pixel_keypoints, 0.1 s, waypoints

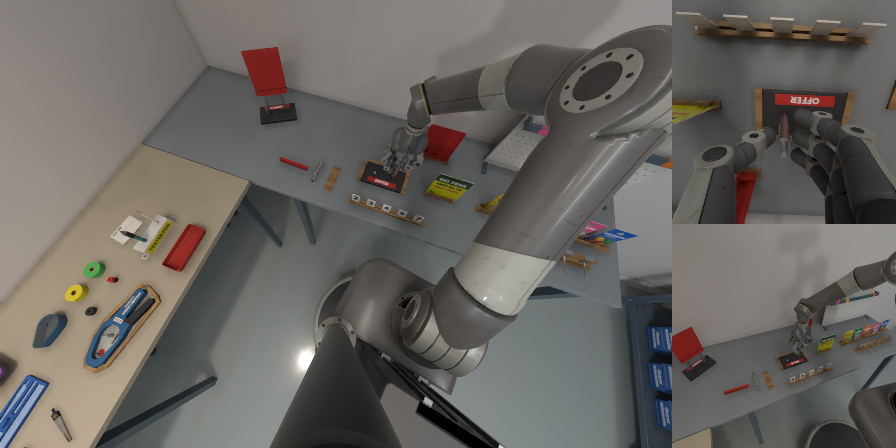R 237 -223 840, 1 36 93, -93 -33 13, 21, tips 0 -23 176, 30 21 178, 0 21 178, -30 21 178. Base. Camera 816, 0 -36 -93

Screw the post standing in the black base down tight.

R571376500566409504557411497t500501500i500500500m500500501r500500500
